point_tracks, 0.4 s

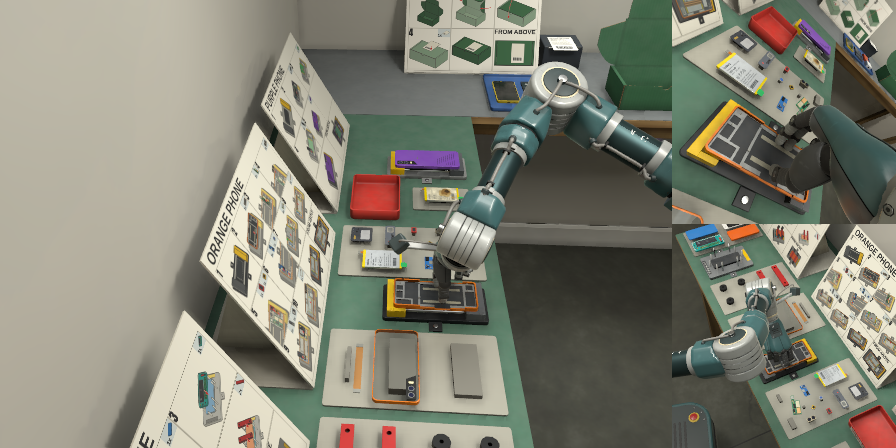R 195 120 1180, 2 80 59, 9 -59 80, 26, tips 15 28 125, 23 69 125, 6 69 125, -10 40 66, -21 39 59. Base. Camera 833, -2 -81 -59
0: (447.2, 236.6, 1.109)
1: (442.0, 297.1, 1.162)
2: (440.9, 280.1, 1.199)
3: (0.015, 0.028, 0.125)
4: (0.023, 0.069, 0.125)
5: (0.006, 0.069, 0.125)
6: (-0.010, 0.040, 0.066)
7: (-0.021, 0.039, 0.059)
base: (0.000, 0.000, 0.000)

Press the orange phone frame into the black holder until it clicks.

0: (447.2, 237.5, 1.111)
1: (442.0, 299.0, 1.161)
2: (440.8, 279.8, 1.203)
3: (0.015, 0.022, 0.124)
4: (0.024, 0.070, 0.125)
5: (0.006, 0.070, 0.125)
